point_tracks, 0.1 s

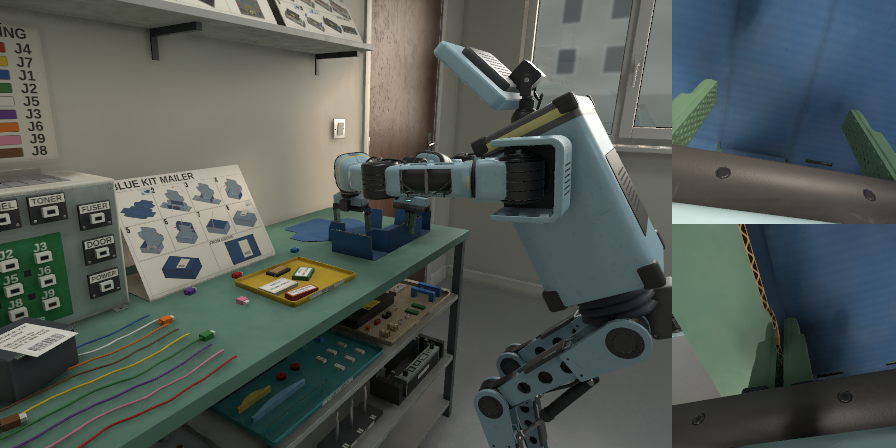R 244 22 1475, -2 96 26, -81 -17 56, 3. L 58 15 1516, 8 92 37, 81 15 -56, 110. Base. Camera 441, 0 -97 -26
0: (411.2, 194.1, 1.443)
1: (411.8, 230.3, 1.468)
2: (405.6, 229.0, 1.481)
10: (349.4, 193.9, 1.471)
11: (368.2, 230.3, 1.479)
12: (336.4, 224.3, 1.552)
base: (0.000, 0.000, 0.000)

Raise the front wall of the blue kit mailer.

0: (410.9, 197.4, 1.447)
1: (411.6, 233.3, 1.472)
2: (406.2, 232.3, 1.483)
10: (343.1, 192.6, 1.448)
11: (360.3, 230.8, 1.447)
12: (328.2, 224.7, 1.520)
